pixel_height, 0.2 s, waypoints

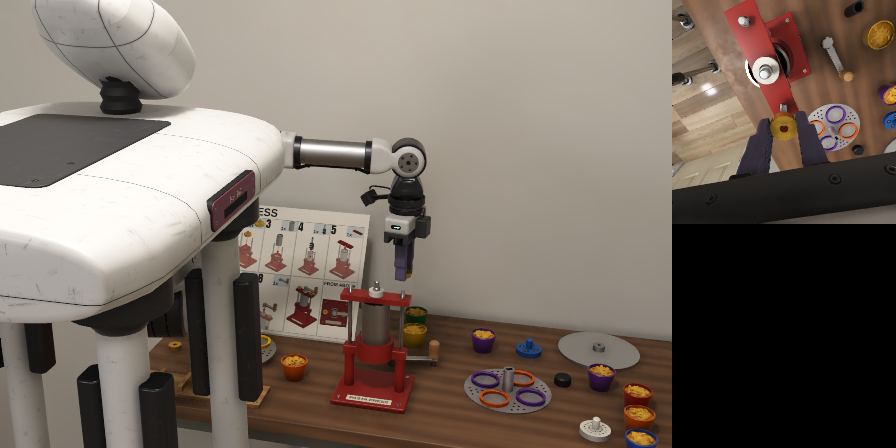R 137 602 1459, 0 100 -1, 40 0 92, 26. Base. Camera 874, 0 33 94, 100 -1 0

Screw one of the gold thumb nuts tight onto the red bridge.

R403277257500491500474 B500500500
